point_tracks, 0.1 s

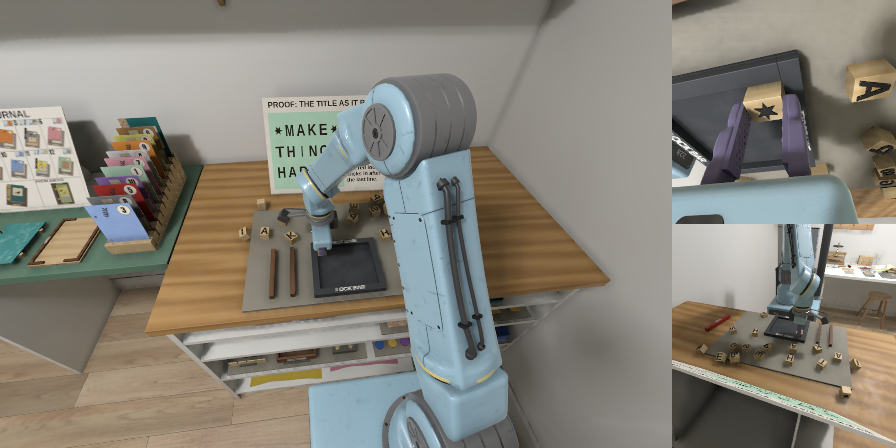R -40 45 746, -1 69 72, -12 -72 68, 29. Camera 621, 0 -69 -72
0: (318.4, 207.1, 0.659)
1: (320.8, 246.9, 0.730)
2: (319.3, 233.0, 0.763)

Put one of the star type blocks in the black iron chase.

0: (317.5, 208.6, 0.665)
1: (319.5, 243.7, 0.745)
2: (318.9, 238.0, 0.758)
